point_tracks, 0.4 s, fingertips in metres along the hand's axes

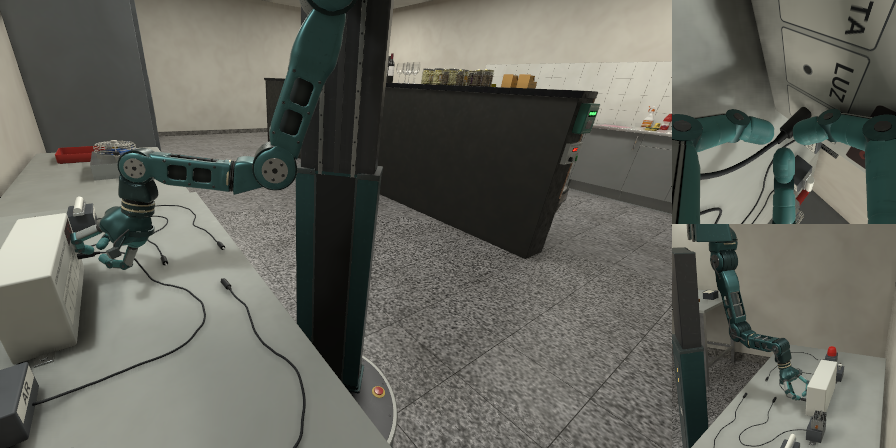R -535 65 704, -80 54 25, -58 -80 -12, 19, tips 0 -18 136, 15 9 136, -15 9 136. Base. Camera 421, 5 -91 -41
0: (128.6, 223.1, 0.673)
1: (100.2, 259.3, 0.706)
2: (88.5, 245.4, 0.702)
3 thumb: (0.000, -0.018, 0.136)
4 index: (0.015, 0.009, 0.136)
5 middle: (-0.015, 0.009, 0.136)
base: (0.000, 0.000, 0.000)

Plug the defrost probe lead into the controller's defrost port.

0: (138.8, 212.1, 0.685)
1: (110.6, 250.8, 0.714)
2: (96.8, 235.9, 0.708)
3 thumb: (0.000, -0.020, 0.136)
4 index: (0.018, 0.010, 0.136)
5 middle: (-0.017, 0.010, 0.136)
